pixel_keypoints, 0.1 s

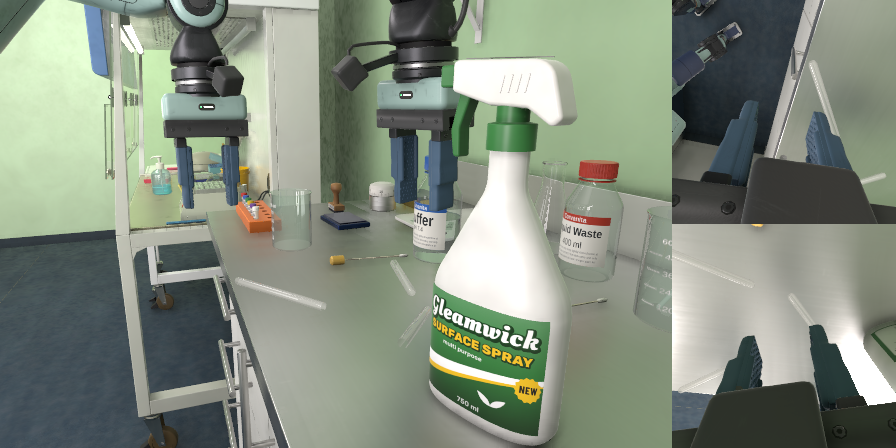R 96 -33 523, 5 96 28, 60 19 -78, 42. L -157 -34 592, 2 98 19, 93 -9 37, 42. Camera 240, -1 -97 -25

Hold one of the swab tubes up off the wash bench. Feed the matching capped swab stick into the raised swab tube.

R611364611598503606629520604 L386339517416479521369487510
